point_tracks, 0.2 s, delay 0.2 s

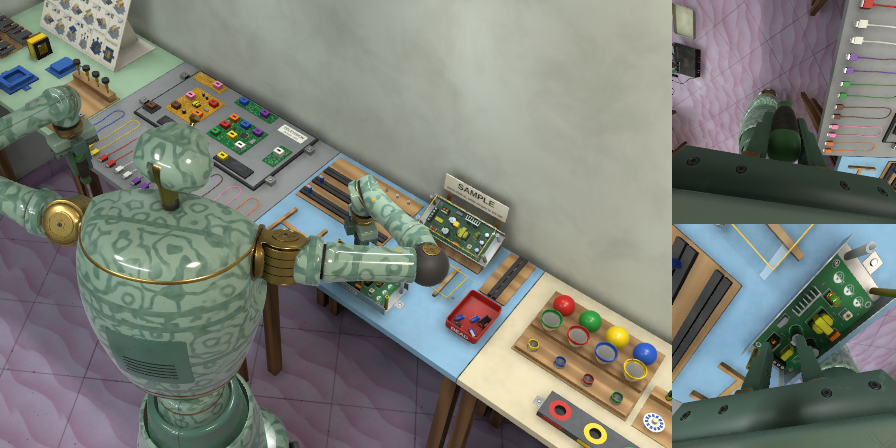R 65 63 1981, -3 66 75, 28 72 -63, 30. L -650 -146 1913, -1 67 75, 76 -47 44, 29. Base. Camera 1602, 2 -67 -75
0: (362.1, 216.3, 1.891)
1: (356.6, 239.6, 1.996)
2: (362.4, 253.8, 1.965)
10: (69.2, 130.3, 1.824)
11: (89.6, 161.7, 1.924)
12: (72.2, 170.1, 1.902)
base: (0.000, 0.000, 0.000)

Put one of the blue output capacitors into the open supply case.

0: (377.1, 193.4, 1.945)
1: (373.7, 217.8, 2.050)
2: (374.4, 229.8, 2.021)
10: (69.2, 130.2, 1.824)
11: (87.9, 162.4, 1.922)
12: (74.0, 169.2, 1.904)
